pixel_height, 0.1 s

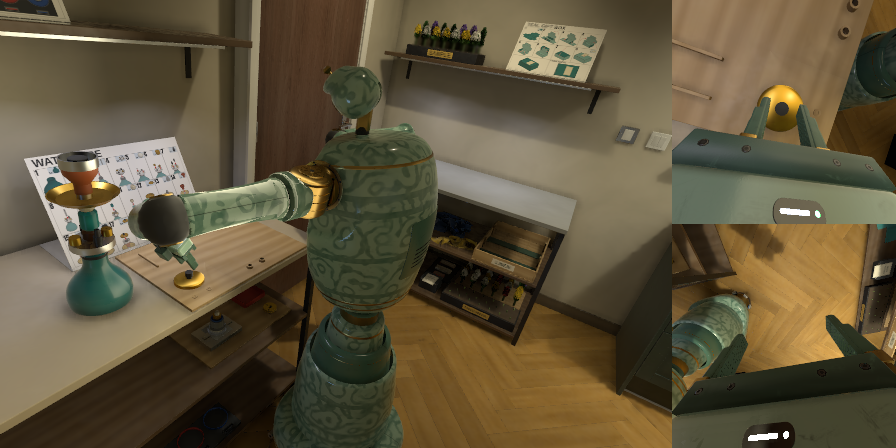R 327 542 1560, 0 100 0, 54 0 84, 110. L -345 638 936, 23 87 44, 89 0 -46, 38. Base. Camera 716, 6 44 89, 99 -13 0

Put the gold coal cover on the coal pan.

R394182175 L187264068500501500500 B500500500
